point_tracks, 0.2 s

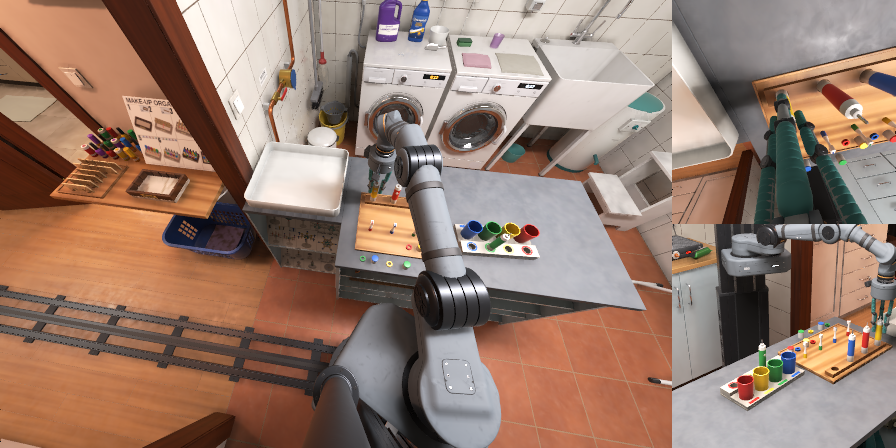R 167 -150 941, 0 50 87, 93 -32 18, 32. Base. Camera 840, 0 -50 -87
0: (379.5, 166.7, 0.837)
1: (369.0, 189.0, 0.936)
2: (380.2, 185.4, 0.946)
base: (0.000, 0.000, 0.000)

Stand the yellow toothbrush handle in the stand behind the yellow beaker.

0: (379.6, 166.7, 0.837)
1: (370.4, 188.6, 0.937)
2: (378.9, 185.8, 0.945)
